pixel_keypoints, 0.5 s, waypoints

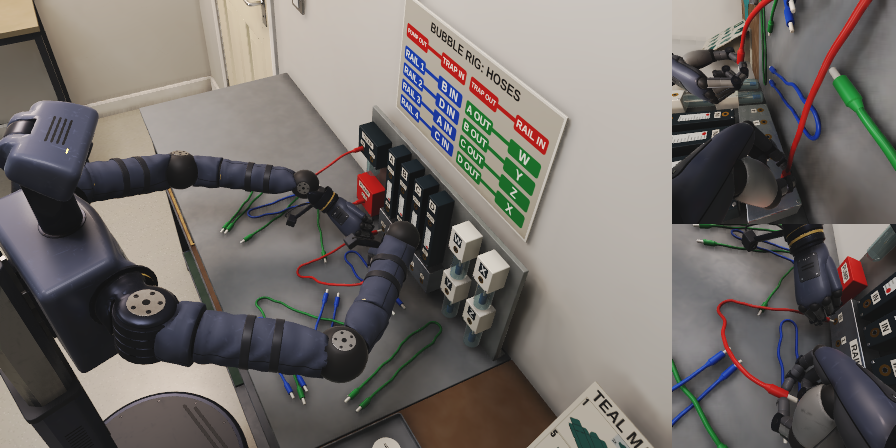R 85 145 1395, -13 87 48, -9 -50 86, 1, tips 17 35 106, 19 56 108, 6 45 63, -10 43 56, -22 42 51. L 86 28 1554, 66 25 71, -43 -64 63, 0, tips 14 -37 124, 16 -56 125, 6 -45 63, -10 -43 56, -22 -41 51. Base. Camera 1157, 0 -71 -71

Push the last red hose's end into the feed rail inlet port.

R543526500535593502534587498t500507496i501494496m500500500r500500500l500500500 L503496501t502475489i506529485m500500500r500500500l501501501 B500500500
